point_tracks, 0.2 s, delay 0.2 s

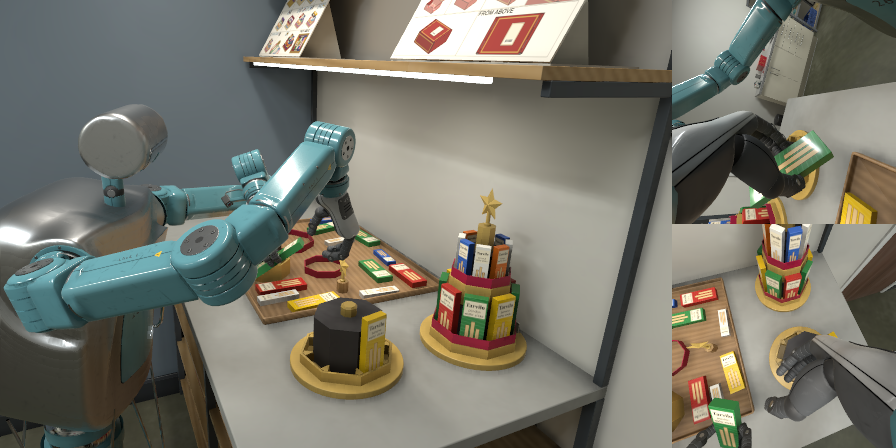R -28 32 956, -49 48 72, 67 74 -4, 35, tips 15 22 124, 22 71 126, 4 72 125. L -135 70 1058, 40 90 19, 0 -20 98, 40, tips 16 -18 124, 21 -73 125, 4 -74 125. Base. Camera 568, 3 -95 -32
0: (352.5, 208.3, 0.869)
1: (311.7, 228.8, 0.957)
2: (330.3, 249.6, 0.954)
3: (0.015, 0.022, 0.124)
4: (0.022, 0.071, 0.126)
5: (0.004, 0.072, 0.125)
10: (249.1, 205.3, 1.035)
11: (274.7, 251.4, 1.087)
12: (271.2, 258.9, 1.028)
13: (0.016, -0.018, 0.124)
14: (0.021, -0.073, 0.125)
15: (0.004, -0.074, 0.125)
base: (0.000, 0.000, 0.000)

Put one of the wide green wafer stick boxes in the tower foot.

0: (345.1, 211.7, 0.891)
1: (300.5, 223.5, 0.975)
2: (317.4, 245.0, 0.980)
3: (0.015, 0.021, 0.124)
4: (0.022, 0.071, 0.125)
10: (242.6, 206.0, 0.999)
11: (273.2, 252.7, 1.041)
12: (266.2, 260.5, 0.999)
13: (0.016, -0.029, 0.123)
14: (0.021, -0.065, 0.124)
15: (0.004, -0.070, 0.124)
